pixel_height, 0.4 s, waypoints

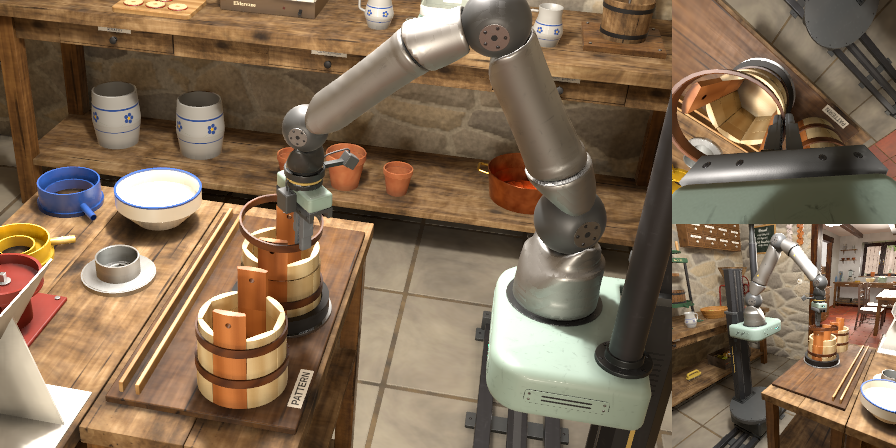R -24 835 1370, 0 100 5, 55 4 -84, 5. Base. Camera 1042, 2 50 86, 100 -4 0

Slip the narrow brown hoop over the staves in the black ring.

R302251181494500500495 B500500500
